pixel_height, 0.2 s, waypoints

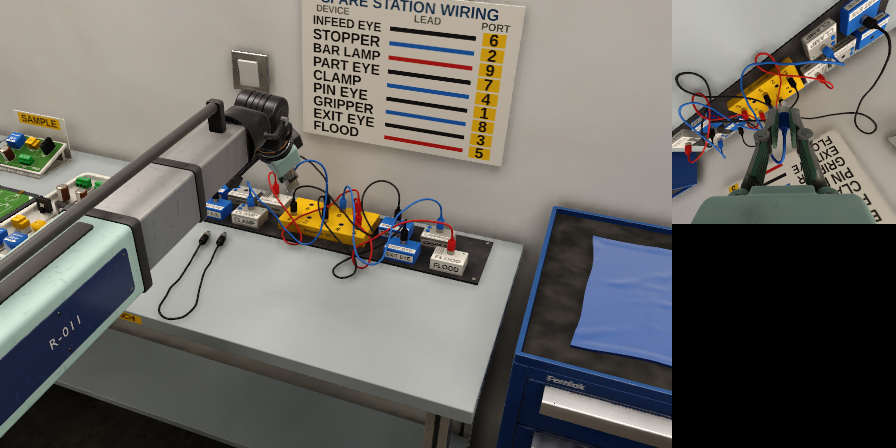R -84 587 1134, 13 80 58, -65 -37 66, 13. Base. Camera 753, 1 52 86, 100 -1 0

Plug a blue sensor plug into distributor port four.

R320175158484472475487
